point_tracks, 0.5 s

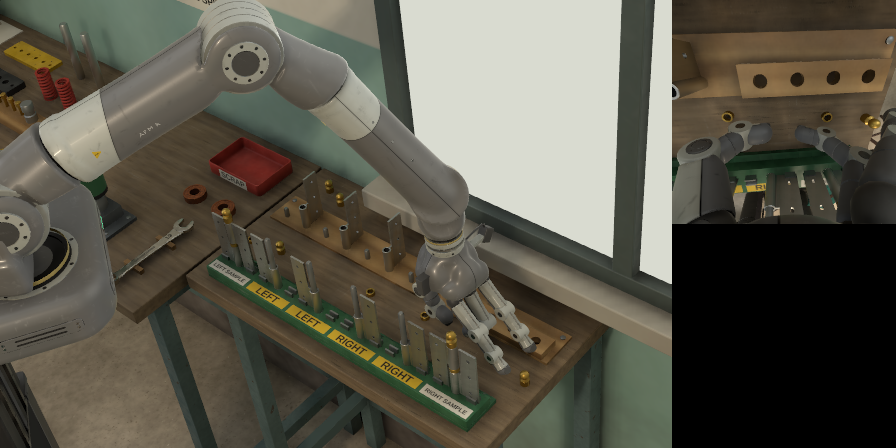R 200 169 1801, 18 77 61, 65 37 -66, 27, tips 0 -27 158, 30 124 157, 0 24 160, -30 125 157. Camera 1365, -14 -74 -65
0: (448.7, 271.6, 1.728)
1: (446.9, 320.1, 1.817)
2: (467.8, 332.5, 1.786)
3: (0.000, -0.027, 0.158)
4: (0.030, 0.124, 0.157)
5: (0.000, 0.024, 0.160)
6: (-0.030, 0.125, 0.157)

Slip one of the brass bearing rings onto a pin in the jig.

0: (452.4, 269.9, 1.717)
1: (450.1, 319.1, 1.805)
2: (472.1, 330.6, 1.775)
3: (0.000, -0.026, 0.158)
4: (0.030, 0.124, 0.158)
5: (0.000, 0.024, 0.161)
6: (-0.030, 0.126, 0.156)
